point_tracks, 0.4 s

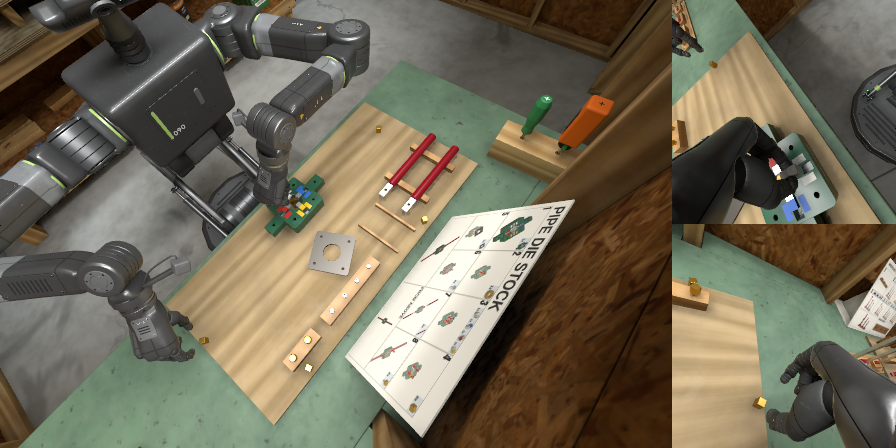R -303 237 649, 10 40 91, 27 87 -41, 22, tips 15 22 125, 15 73 126, 6 44 74, -10 41 66, -22 39 60. L -132 -76 783, 30 15 94, 57 -82 -5, 2, tips 15 -33 124, 16 -55 126, 6 -45 63, -10 -42 56, -22 -42 51. Base. Camera 742, -10 -40 -91
0: (151.0, 333.1, 0.540)
1: (187.0, 327.9, 0.658)
2: (188.6, 348.5, 0.641)
3: (0.015, 0.022, 0.125)
4: (0.015, 0.073, 0.126)
5: (0.006, 0.044, 0.074)
6: (-0.010, 0.041, 0.066)
7: (-0.022, 0.039, 0.060)
10: (255.7, 179.0, 0.670)
11: (284.3, 188.9, 0.782)
12: (279.4, 196.2, 0.784)
13: (0.015, -0.033, 0.124)
14: (0.016, -0.055, 0.126)
15: (0.006, -0.045, 0.063)
16: (-0.010, -0.042, 0.056)
17: (-0.022, -0.042, 0.051)
base: (0.000, 0.000, 0.000)

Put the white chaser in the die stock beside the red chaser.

0: (151.1, 333.0, 0.540)
1: (187.1, 327.8, 0.658)
2: (188.7, 348.4, 0.641)
3: (0.015, 0.021, 0.124)
7: (-0.021, 0.039, 0.060)
10: (256.8, 180.3, 0.676)
11: (284.4, 191.0, 0.789)
12: (279.9, 197.6, 0.789)
13: (0.017, -0.045, 0.121)
14: (0.018, -0.043, 0.121)
15: (0.006, -0.044, 0.063)
16: (-0.010, -0.043, 0.056)
17: (-0.021, -0.042, 0.051)
